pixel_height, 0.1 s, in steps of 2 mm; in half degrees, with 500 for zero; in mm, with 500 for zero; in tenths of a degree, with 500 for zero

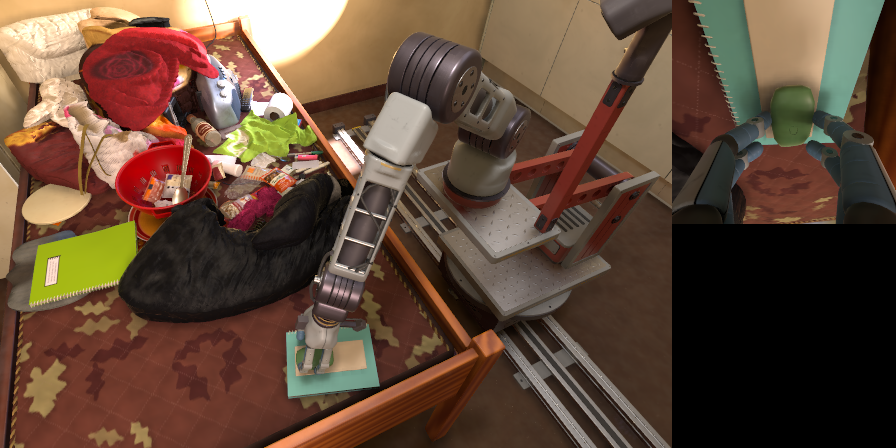R -66 856 391, -27 96 -4, 10 -1 -99, 44, tips 19 -20 151, 18 40 152, -18 34 147, -18 -34 147. Base. Camera 1504, -1 74 67, 100 1 0

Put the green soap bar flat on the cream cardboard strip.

R309349324500500500485t500505499i500491500m500499500r500500500 B500500500
